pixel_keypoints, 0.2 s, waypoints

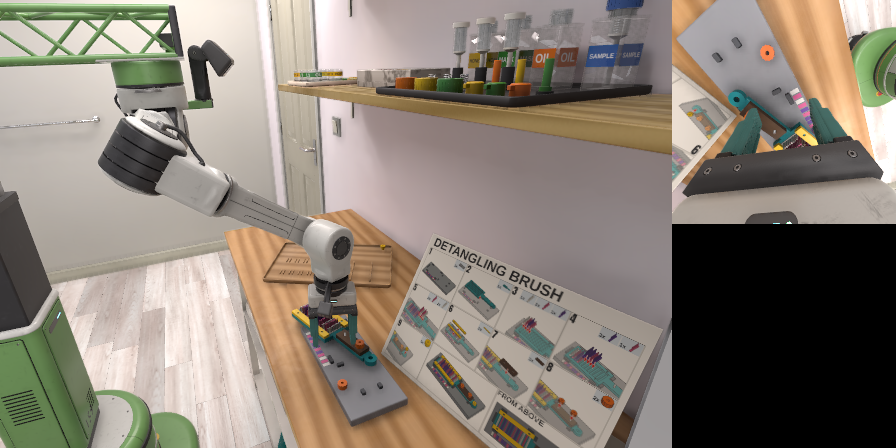R -4 242 813, 4 92 38, -100 6 -5, 68. Base. Camera 620, -4 -92 -38

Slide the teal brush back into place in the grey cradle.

R492584535518648544470660523 B500500500
